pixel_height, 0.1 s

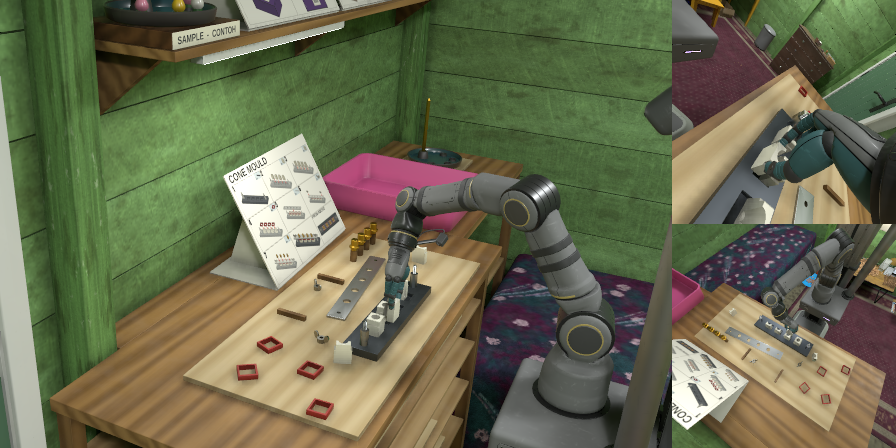R 167 774 1412, 0 100 0, -42 0 -91, 15, tips 13 19 105, 13 57 105, 5 37 53. Base. Camera 854, 2 39 92, 100 -5 0

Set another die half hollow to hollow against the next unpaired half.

R392300079501501500485t501511498i502490498m500500500 B500500500
